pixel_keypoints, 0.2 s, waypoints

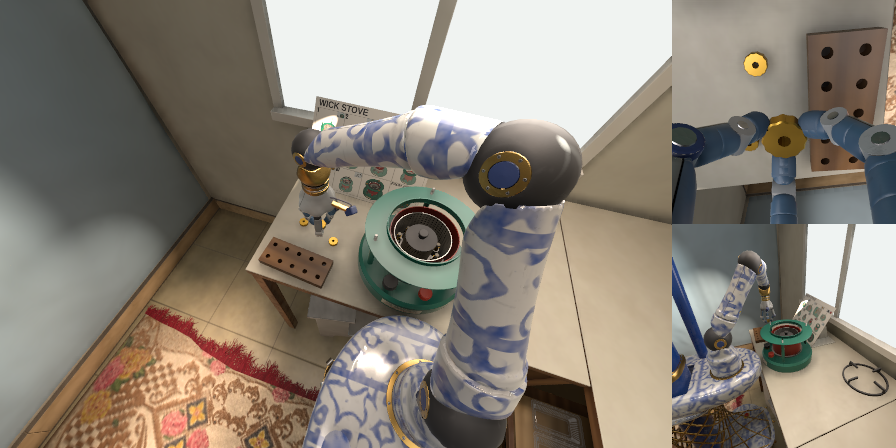R -43 -1 682, 1 55 84, -85 44 -28, 23, tips 0 -20 146, 17 10 146, -16 9 146. Base. Camera 1515, -1 -56 -83

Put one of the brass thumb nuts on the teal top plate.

R497452433501493443494504442t500511495i484492492m516491492 B500500500
